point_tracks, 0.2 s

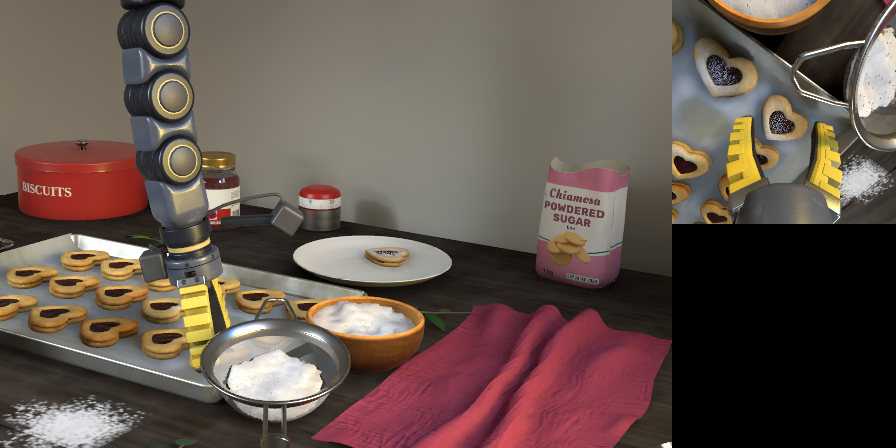R -117 108 879, 19 95 25, -1 25 -97, 59. Camera 357, 3 -97 -25
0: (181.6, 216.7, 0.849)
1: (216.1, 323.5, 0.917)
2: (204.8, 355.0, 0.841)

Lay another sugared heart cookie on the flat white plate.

0: (181.6, 223.1, 0.850)
1: (216.0, 329.6, 0.918)
2: (205.0, 360.9, 0.843)
